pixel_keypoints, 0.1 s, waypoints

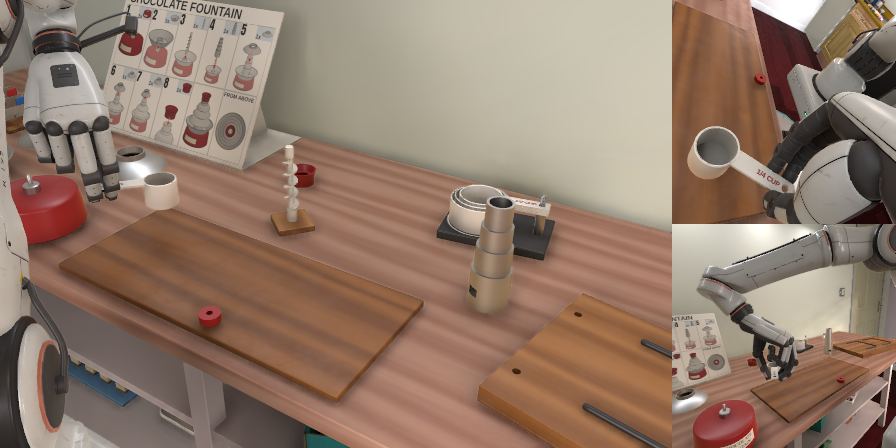R -355 -60 983, 0 87 50, 37 46 -81, 17, tips 22 45 176, 34 84 178, 10 83 178, -14 61 79, -31 59 72. Base. Camera 553, 0 -87 -50

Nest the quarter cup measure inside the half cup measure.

R251311491265422486268430499t501518494i499493498m499491496r500500500l501500500 B500500500
